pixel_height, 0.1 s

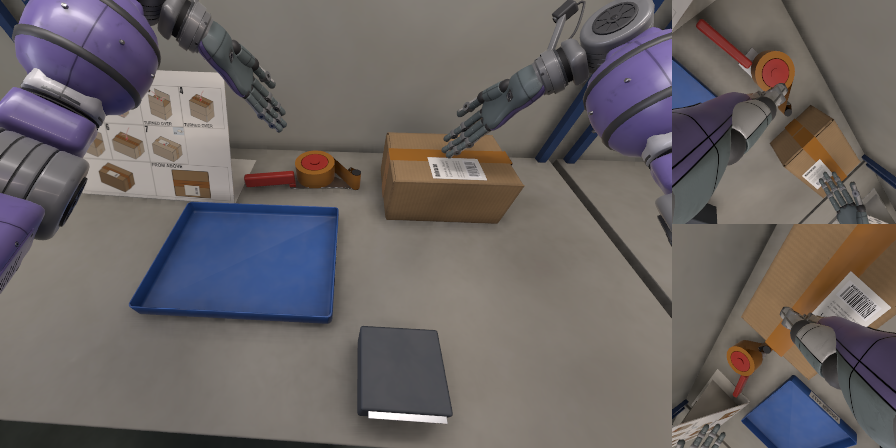R 206 232 484, -99 13 9, 15 96 25, 30, tips 56 103 74, 27 143 97, 4 153 102, -17 145 98. L -79 181 498, 99 13 -1, 13 -96 -26, 30, tips 55 -104 74, 27 -144 97, 4 -153 102, -18 -145 97. Base. Head 3 49. Camera 492, 0 76 65, 100 0 0

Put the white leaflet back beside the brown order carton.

R446106260500500500499t500500500i500500500m500500500r500500500 L290074311500500500499t500500500i500500500m500501500r500501501 B497518500 E500500
